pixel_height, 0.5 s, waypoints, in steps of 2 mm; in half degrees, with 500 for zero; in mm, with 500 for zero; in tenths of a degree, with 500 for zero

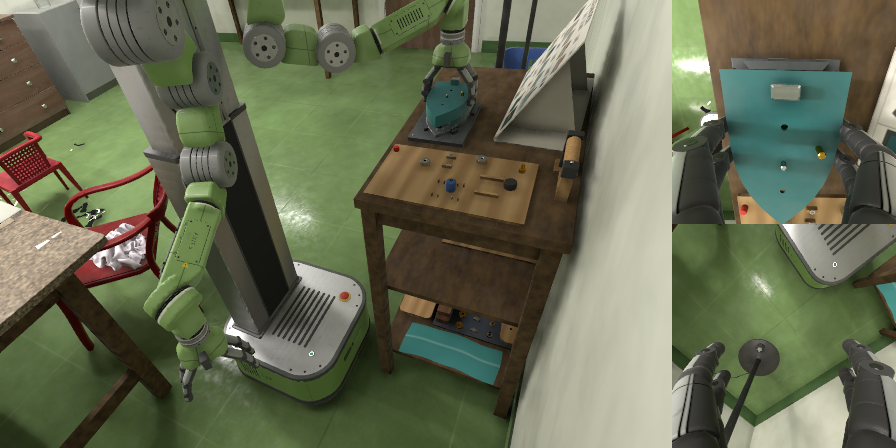R -359 793 432, 0 100 0, 90 0 44, 126, tips 18 -74 147, 18 74 147, -18 74 147, -18 -74 147. L 244 553 1085, 0 100 0, 89 0 -45, 107, tips 19 62 148, 18 -61 148, -18 -60 148, -18 60 148. Base. Camera 1483, -9 67 73, 99 14 0

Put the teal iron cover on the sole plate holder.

R219372345500500500500t500500500i500500500m500500500r500500500 L448098460500500500486t500463499i500555495m500555494r500446495 B500500500
